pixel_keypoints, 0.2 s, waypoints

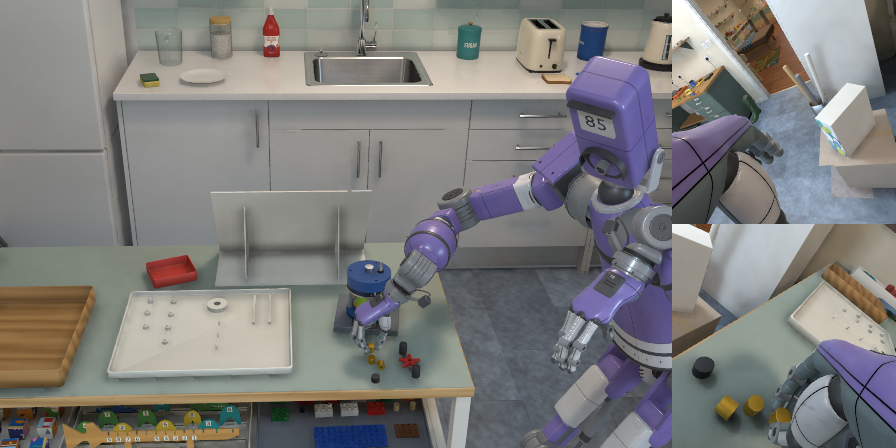R 84 289 1901, -1 88 47, -99 7 -15, 9, tips 16 34 124, 24 58 125, 7 59 125, -11 43 56. L 401 197 1293, -2 88 47, 83 -25 50, 96, tips 15 12 123, 21 -106 124, 4 -106 125, -13 -107 122. Base. Camera 1169, 2 -88 -47

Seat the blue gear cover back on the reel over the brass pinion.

R536624503538685503529687504t501510497i499494498m499496498r500500500 L758586500 B500500500
